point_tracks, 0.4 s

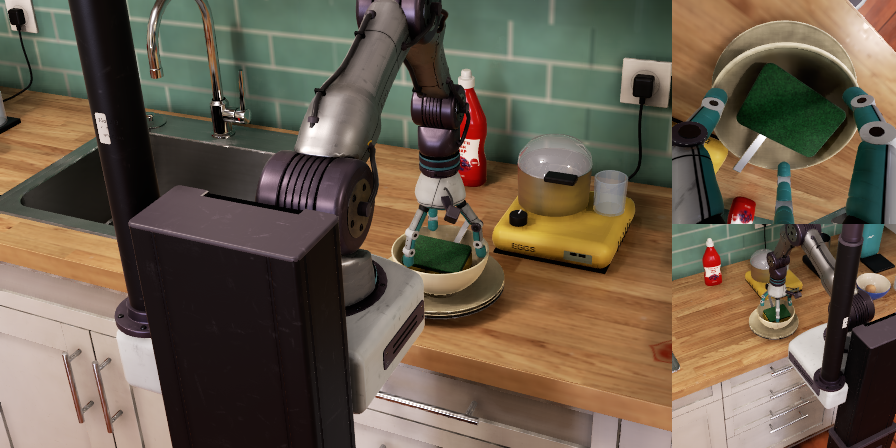R 161 30 1513, 7 87 49, -91 -14 38, 113, tips 0 -62 124, 55 32 124, -54 31 124. Camera 874, -7 -87 -49
0: (438.8, 172.6, 1.455)
1: (482.3, 249.4, 1.488)
2: (399.4, 236.6, 1.538)
3: (0.000, -0.062, 0.124)
4: (0.055, 0.032, 0.124)
5: (-0.054, 0.031, 0.124)

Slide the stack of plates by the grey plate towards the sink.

0: (479.1, 153.1, 1.403)
1: (527.1, 227.4, 1.450)
2: (431.8, 225.7, 1.474)
3: (0.000, -0.069, 0.123)
4: (0.060, 0.035, 0.123)
5: (-0.059, 0.034, 0.123)
